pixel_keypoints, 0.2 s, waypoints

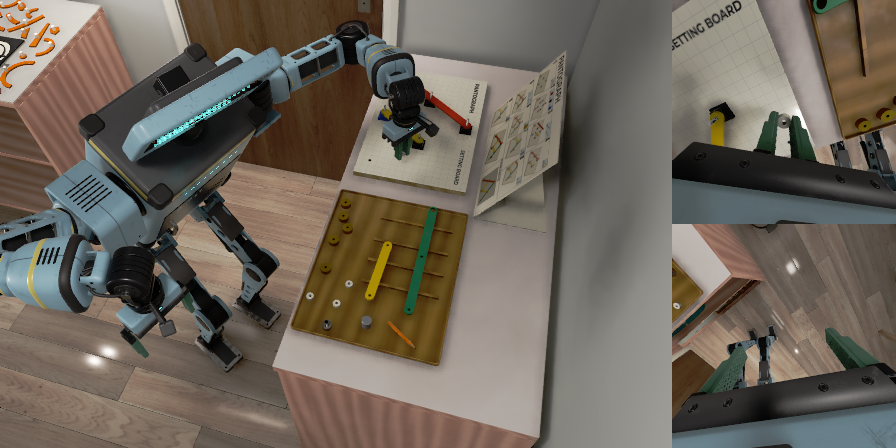R -334 206 1112, 4 59 80, -62 65 -44, 110. L 181 -195 1545, 4 60 80, -80 50 -34, 17. Base. Camera 1239, -4 -59 -80

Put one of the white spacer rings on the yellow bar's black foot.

R312610500 L576325519570377519577371517 B500500500
